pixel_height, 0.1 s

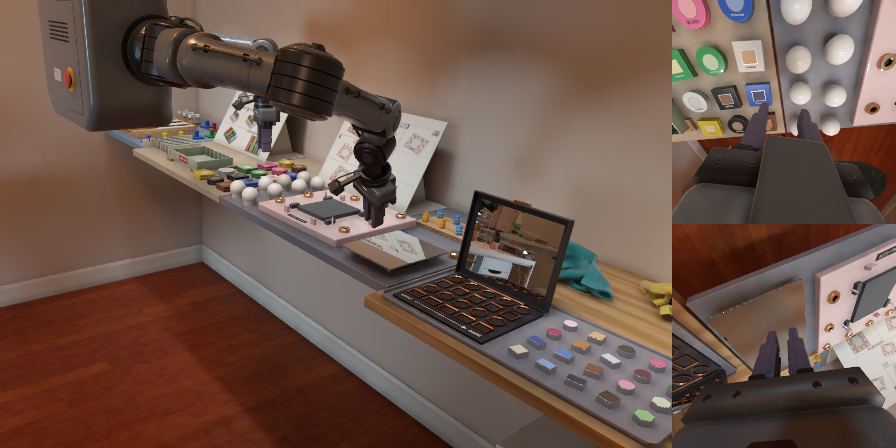R 105 427 1258, 8 88 48, -56 -36 75, 16. L -205 402 1828, 0 100 0, 36 0 -93, 42. Base. Camera 543, 2 33 94, 100 -5 0

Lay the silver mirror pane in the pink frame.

R371219111511513502500 L263146141
